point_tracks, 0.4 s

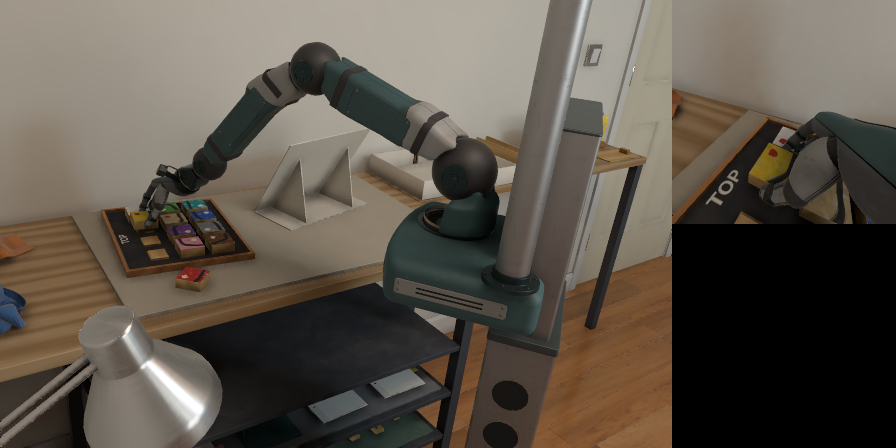R -454 -18 1548, -54 83 15, -46 -44 77, 33, tips 15 15 124, 15 80 125, 7 45 63. Base. Camera 708, 8 -91 -41
0: (169.9, 173.1, 1.530)
1: (147.0, 220.1, 1.527)
2: (141.9, 210.6, 1.568)
3: (0.015, 0.015, 0.124)
4: (0.015, 0.080, 0.125)
5: (0.007, 0.045, 0.063)
base: (0.000, 0.000, 0.000)

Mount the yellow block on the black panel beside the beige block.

0: (170.0, 177.9, 1.535)
1: (146.4, 223.3, 1.538)
2: (142.8, 216.5, 1.567)
3: (0.015, 0.026, 0.123)
4: (0.016, 0.069, 0.124)
